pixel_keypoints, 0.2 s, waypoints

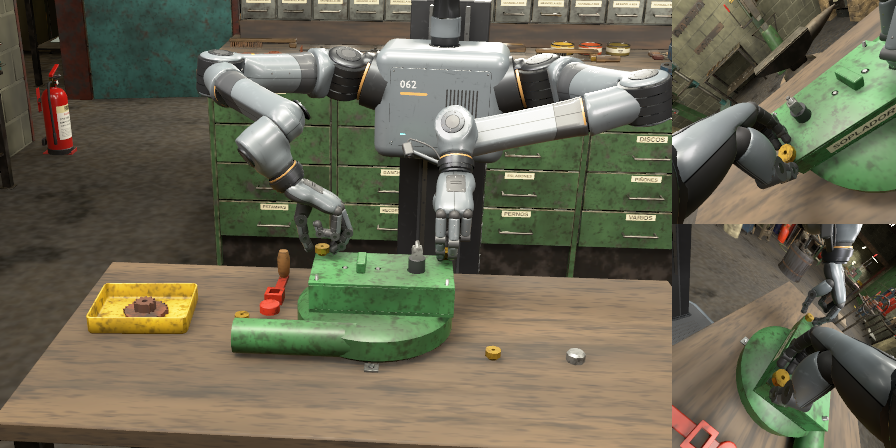R -26 36 1562, -1 93 37, 100 0 1, 30, tips 17 24 124, 26 70 125, 6 70 124, -13 40 67. L 198 42 1548, 0 93 38, 6 -38 92, 30, tips 17 -24 123, 26 -71 125, 6 -70 124, -13 -40 66. Base. Camera 763, 0 -93 -38

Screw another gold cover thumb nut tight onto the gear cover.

R485437500474529500494529500t500509500i499492500m500491500r500501499 L610442499606528496608541503t500493500i499510499m500509500r500499499 B500500500
